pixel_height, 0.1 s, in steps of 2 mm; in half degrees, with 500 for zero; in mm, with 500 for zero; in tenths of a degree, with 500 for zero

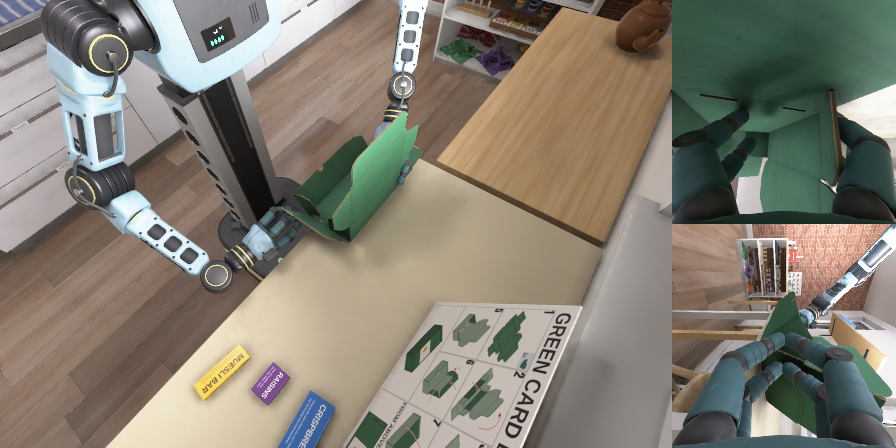R -137 664 437, 68 5 73, 3 -100 5, 0, tips 19 -6 130, 19 8 130, -19 5 130, -19 -8 131. L 91 675 562, -21 65 -73, 96 1 -27, 75, tips 19 47 131, 19 -44 129, -19 -41 131, -19 45 131. Base. Camera 1443, -4 85 53, 100 5 0

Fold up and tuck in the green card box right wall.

R299215377504507497500t500502500i500496499m500498499r500504498 L381177379499501496499t500499500i500500502m500498500r500498500 B500500500
